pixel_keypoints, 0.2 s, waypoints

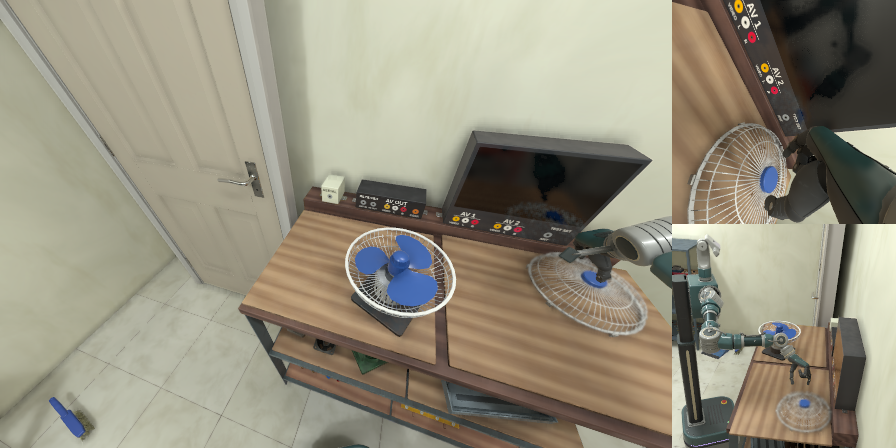R 638 103 562, 48 71 51, 18 -65 74, 39, tips 15 10 124, 15 83 126, 6 44 75, -10 40 66, -21 39 60. Base. Camera 594, 0 -74 -67

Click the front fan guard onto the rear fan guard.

R769523521771577531755553520t500501500i500501500m500500500r500500500l500500500 B500500500
